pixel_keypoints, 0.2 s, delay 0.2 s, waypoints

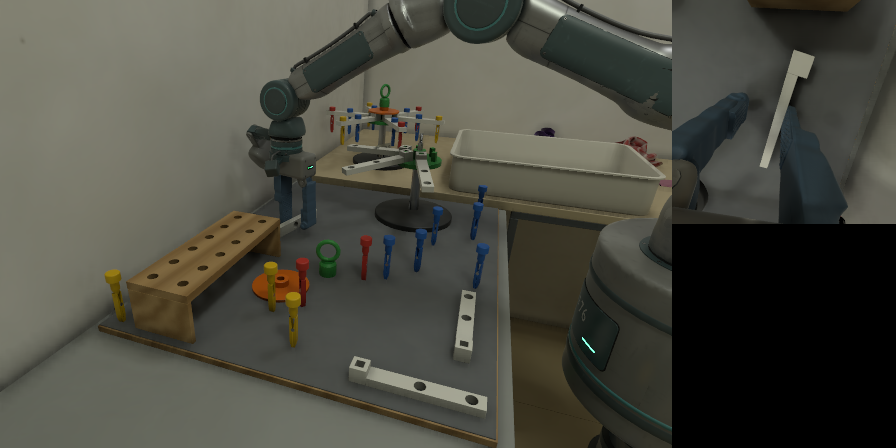R -103 -12 920, -3 91 41, -83 -25 50, 44. Base. Camera 409, 3 -91 -41

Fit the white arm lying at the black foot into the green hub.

R452408496465495496442485496 B501501500
